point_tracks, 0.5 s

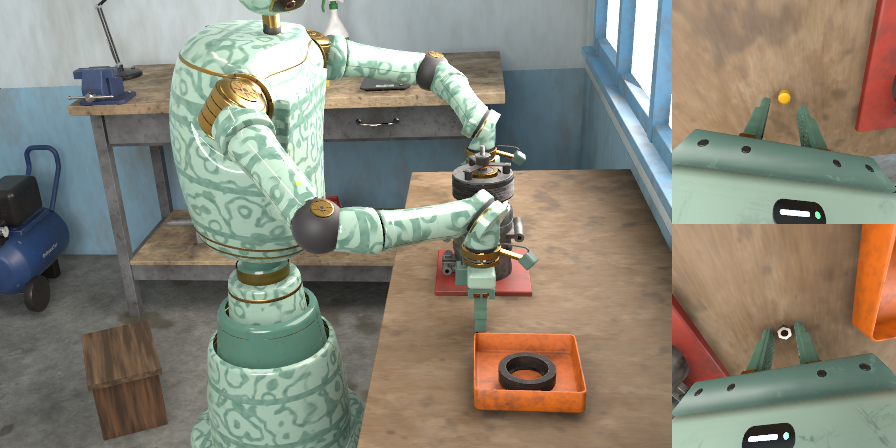R 266 176 1513, 6 91 40, -14 41 -90, 30. L 333 -29 1882, 8 91 40, -54 37 -75, 38. Base. Camera 797, -7 -91 -40
0: (480.0, 260.4, 1.465)
1: (479.0, 311.8, 1.536)
2: (479.6, 325.6, 1.491)
10: (479.8, 160.8, 1.834)
11: (474.9, 214.9, 1.860)
12: (485.3, 205.7, 1.904)
base: (0.000, 0.000, 0.000)

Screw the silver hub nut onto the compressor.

0: (479.8, 260.7, 1.464)
1: (479.1, 315.2, 1.525)
2: (479.2, 322.9, 1.500)
10: (479.9, 160.8, 1.834)
11: (475.0, 214.9, 1.860)
12: (485.4, 205.7, 1.904)
